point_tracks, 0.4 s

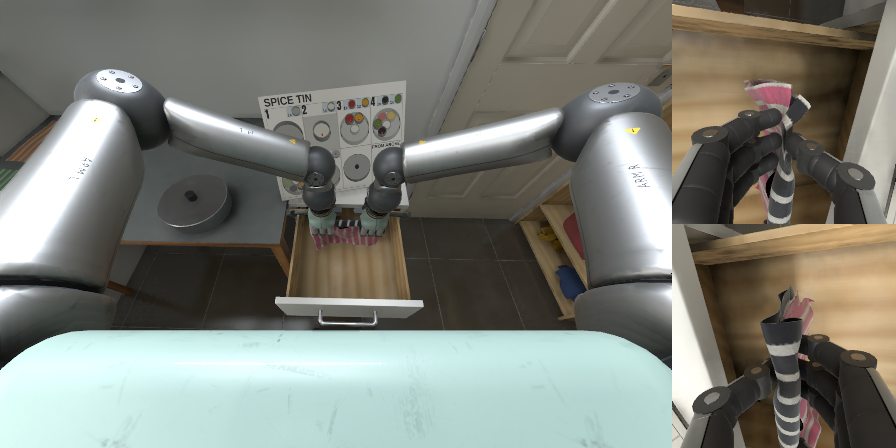R 106 0 720, 0 27 96, -2 96 -27, 0, tips 0 -9 144, 23 11 146, 0 9 145, -23 11 146. L -38 -2 724, 0 29 96, 3 -96 29, 1, tips 0 9 144, 23 -11 147, 0 -9 146, -23 -11 146. Base. Head 0 58. Camera 1375, 0 -53 -85
0: (374.2, 211.1, 0.605)
1: (367.9, 220.0, 0.723)
2: (368.0, 226.1, 0.717)
3: (0.000, -0.009, 0.144)
4: (0.023, 0.011, 0.146)
5: (0.000, 0.009, 0.145)
6: (-0.023, 0.011, 0.146)
10: (321.0, 209.7, 0.609)
11: (323.3, 219.4, 0.727)
12: (323.0, 225.5, 0.721)
13: (0.000, 0.009, 0.144)
14: (0.023, -0.011, 0.147)
15: (0.000, -0.009, 0.146)
16: (-0.023, -0.011, 0.146)
base: (0.000, 0.000, 0.000)
head: (0.000, 1.012)

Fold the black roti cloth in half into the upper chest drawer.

0: (373.8, 215.5, 0.628)
1: (367.7, 219.7, 0.748)
2: (367.7, 225.7, 0.744)
3: (0.000, -0.006, 0.143)
5: (0.000, 0.002, 0.143)
6: (-0.023, 0.011, 0.147)
10: (322.7, 214.3, 0.632)
11: (324.6, 219.4, 0.752)
12: (324.4, 225.3, 0.748)
13: (0.000, 0.007, 0.143)
14: (0.023, -0.012, 0.147)
15: (0.000, -0.002, 0.143)
head: (0.002, 1.012)
